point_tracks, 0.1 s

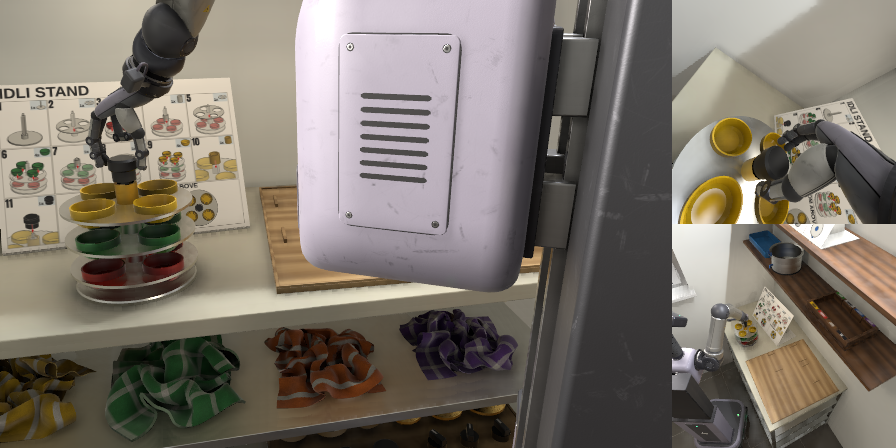R -308 -91 796, 0 93 36, -94 -12 31, 54, tips 12 6 105, 20 72 106, 5 73 106, -8 34 55. Base. Camera 384, 0 -94 -35
0: (107.8, 73.0, 0.753)
1: (141.6, 161.5, 0.785)
2: (99.4, 157.3, 0.808)
3: (0.012, 0.006, 0.105)
4: (0.020, 0.072, 0.106)
5: (0.005, 0.073, 0.106)
6: (-0.008, 0.034, 0.055)
base: (0.000, 0.000, 0.000)

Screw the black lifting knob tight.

0: (108.1, 72.4, 0.752)
1: (146.9, 157.2, 0.805)
2: (92.2, 160.8, 0.784)
4: (0.020, 0.073, 0.106)
5: (0.005, 0.072, 0.106)
